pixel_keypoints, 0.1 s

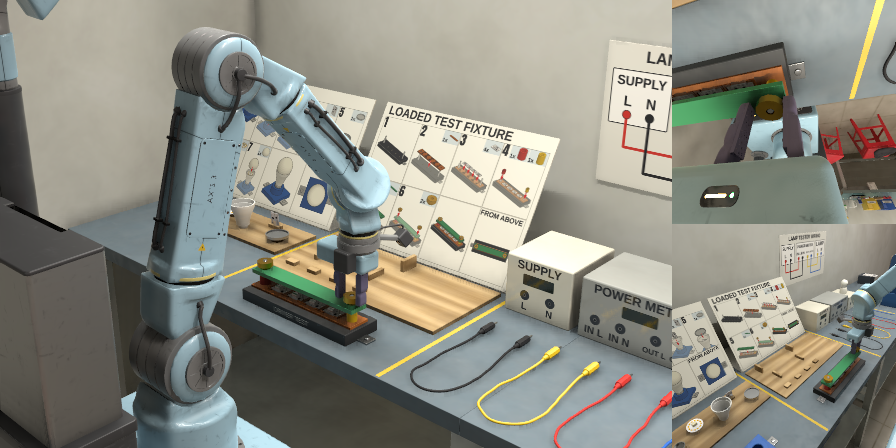R 37 120 1488, 1 93 37, 72 25 -64, 35. Camera 736, -1 -93 -37

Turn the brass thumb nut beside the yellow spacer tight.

R522507501507599501537615500
